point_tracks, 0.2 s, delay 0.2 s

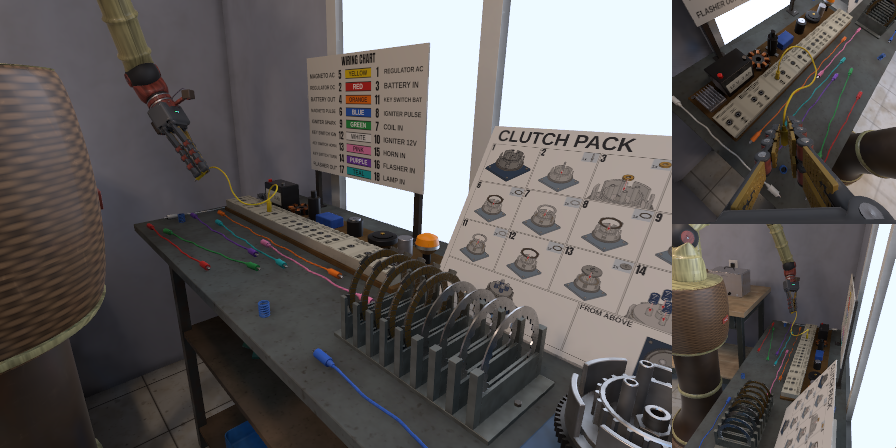R -351 -147 1063, 53 85 2, -20 15 -97, 11. Camera 330, -3 -95 -31
0: (174.8, 126.6, 1.060)
1: (202.8, 166.1, 1.078)
2: (196.5, 166.2, 1.048)

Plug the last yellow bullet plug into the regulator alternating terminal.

0: (162.8, 148.3, 1.104)
1: (206.7, 165.1, 1.129)
2: (204.8, 165.7, 1.109)
